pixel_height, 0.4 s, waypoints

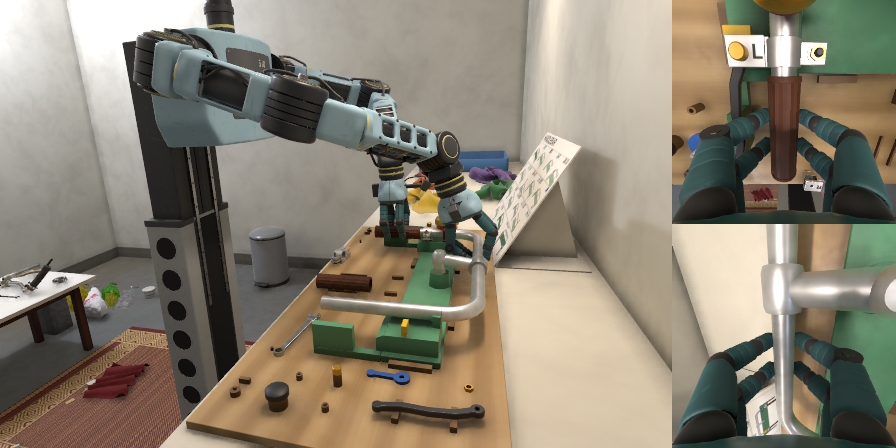R 268 295 791, 35 93 -12, -88 37 29, 15, tips 19 -15 130, 19 16 131, -19 16 131, -19 -15 130. L 131 297 977, 6 100 -2, -32 0 -95, 23, tips 18 19 130, 19 -20 130, -19 -19 131, -19 19 130. Base. Camera 364, -2 26 96, 100 6 0

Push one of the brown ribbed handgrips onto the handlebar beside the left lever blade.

R476253069500500500485t500522489i500465478m500465478r500533480 L399231067500500500485t500488496i500521491m500518493r500482493 B500500500
